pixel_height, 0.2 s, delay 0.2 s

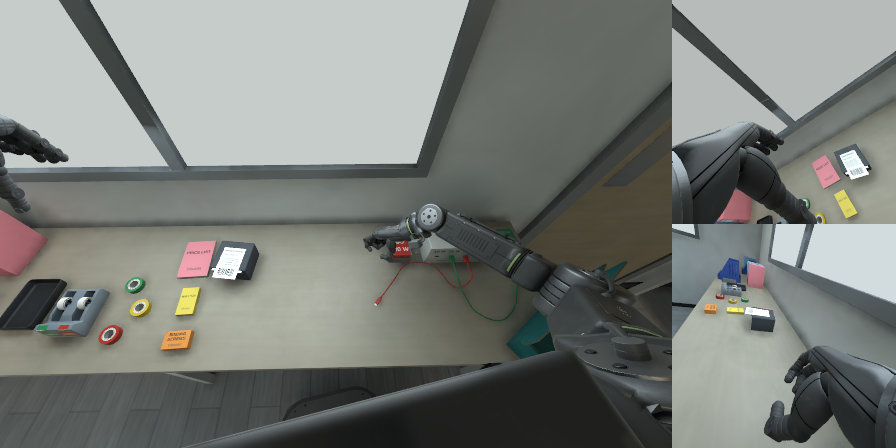R 118 635 373, -25 91 -34, -80 0 59, 16, tips 15 20 90, 14 59 91, 5 37 63, -8 34 56, -18 33 50. L -401 233 256, 0 100 0, 21 -1 -98, 81, tips 13 10 103, 18 -89 104, 3 -90 105, -11 -90 102, -24 -88 86. Base. Head -12 52. Camera 819, 0 79 61, 100 0 0

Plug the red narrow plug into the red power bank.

R376255187501500501499t500500500i500500500m500500500r500500500l500500500 L037179590501500501500 B461493466 E499500
